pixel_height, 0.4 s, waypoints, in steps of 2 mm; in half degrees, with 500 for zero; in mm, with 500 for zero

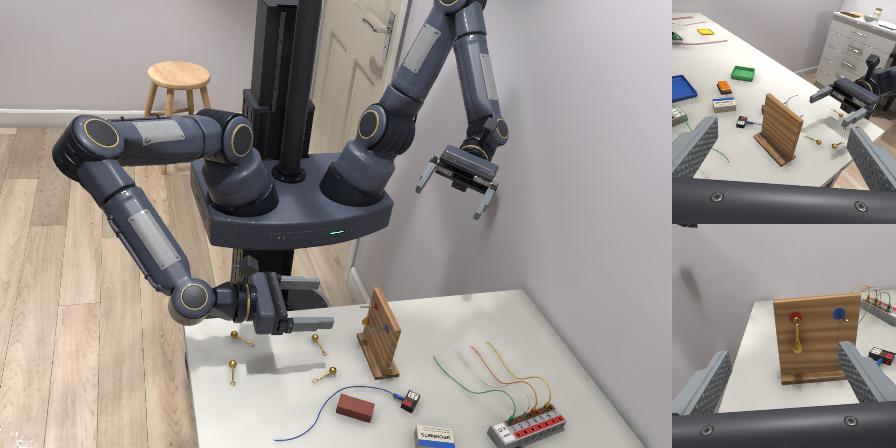R 80 722 787, 96 10 26, 26 -1 -97, 91. L 308 581 964, -44 26 -86, -90 -8 44, 110. Camera 1608, 9 57 82, 99 -15 0

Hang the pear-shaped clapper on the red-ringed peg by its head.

done
